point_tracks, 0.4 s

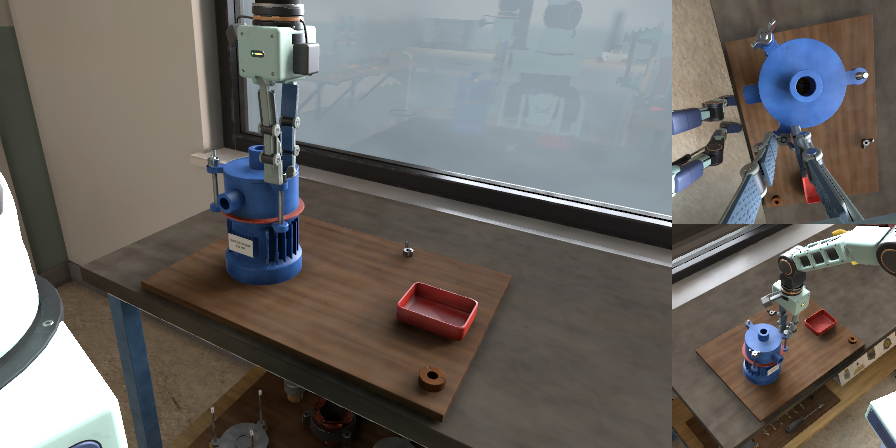R -79 -83 665, -4 90 43, 43 -37 82, 23. Base. Camera 423, 4 -90 -42
0: (278.0, 76.1, 0.613)
1: (270.8, 168.4, 0.647)
2: (286.9, 160.3, 0.682)
base: (0.000, 0.000, 0.000)

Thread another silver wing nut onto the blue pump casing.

0: (278.3, 76.1, 0.614)
1: (264.2, 164.3, 0.662)
2: (294.6, 163.9, 0.669)
